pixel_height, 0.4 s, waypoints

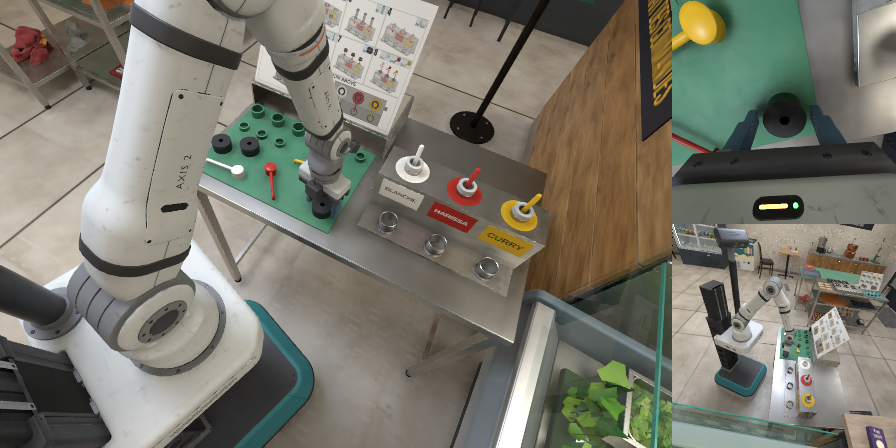R 23 658 453, 0 100 0, 79 0 -62, 66. Base. Camera 687, 7 85 52, 100 -9 0

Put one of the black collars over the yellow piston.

R321205025500500500476 B500500500
